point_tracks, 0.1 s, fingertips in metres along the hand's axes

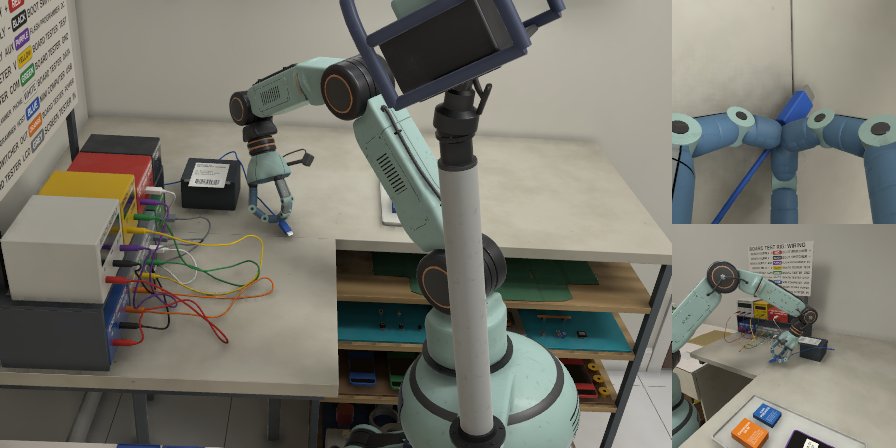R -119 -5 1594, 24 97 4, -48 15 -87, 1, tips 0 -10 132, 5 3 131, -8 5 132. Base. Camera 1683, 6 -86 -51
0: (265.8, 166.0, 1.589)
1: (282.1, 219.8, 1.603)
2: (276.8, 221.3, 1.585)
3 thumb: (0.000, -0.010, 0.132)
4 index: (0.005, 0.003, 0.131)
5 middle: (-0.008, 0.005, 0.132)
base: (0.000, 0.000, 0.000)

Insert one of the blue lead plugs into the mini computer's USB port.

0: (265.9, 158.0, 1.580)
1: (282.2, 212.2, 1.593)
2: (277.1, 213.5, 1.576)
3 thumb: (0.000, -0.006, 0.130)
4 index: (0.000, 0.001, 0.128)
5 middle: (-0.003, 0.001, 0.128)
